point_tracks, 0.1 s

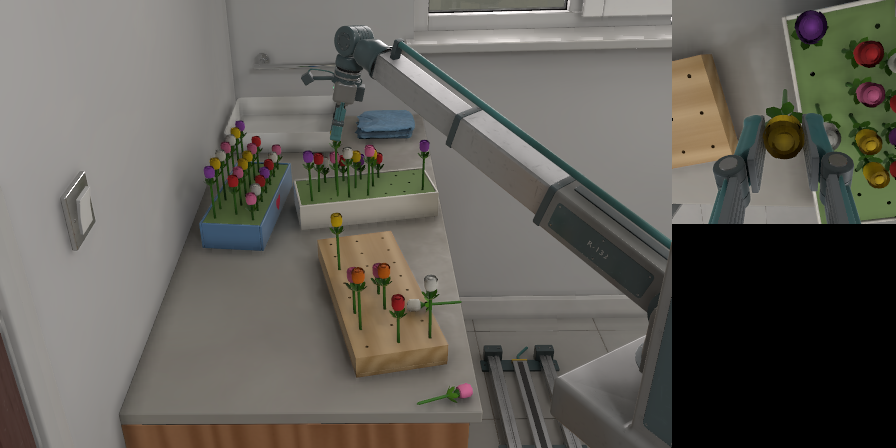R 0 -225 1840, -19 87 45, -1 -46 89, 25. Base. Camera 983, -3 -87 -49
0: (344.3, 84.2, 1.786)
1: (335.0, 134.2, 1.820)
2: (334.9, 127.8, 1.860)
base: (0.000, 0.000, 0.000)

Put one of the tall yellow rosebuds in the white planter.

0: (339.6, 84.6, 1.819)
1: (330.5, 133.5, 1.855)
2: (330.5, 127.5, 1.892)
